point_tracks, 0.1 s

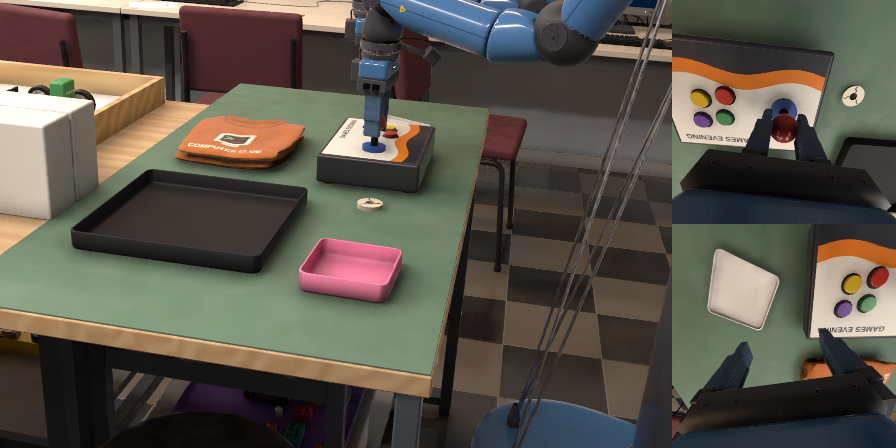R 59 -290 1733, -5 92 38, -5 38 -92, 94. L 69 -171 1522, -5 92 39, -30 36 -89, 33. Base. Camera 528, 5 -92 -39
0: (368.5, 16.5, 1.687)
1: (365.3, 71.2, 1.786)
2: (364.0, 84.2, 1.680)
10: (379.1, 57.4, 1.475)
11: (370.4, 129.5, 1.498)
12: (378.1, 121.7, 1.545)
base: (0.000, 0.000, 0.000)

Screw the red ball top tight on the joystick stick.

0: (368.7, 16.5, 1.687)
1: (365.4, 71.2, 1.786)
2: (364.2, 84.1, 1.680)
10: (379.5, 57.0, 1.475)
11: (370.9, 126.1, 1.515)
12: (378.6, 124.2, 1.528)
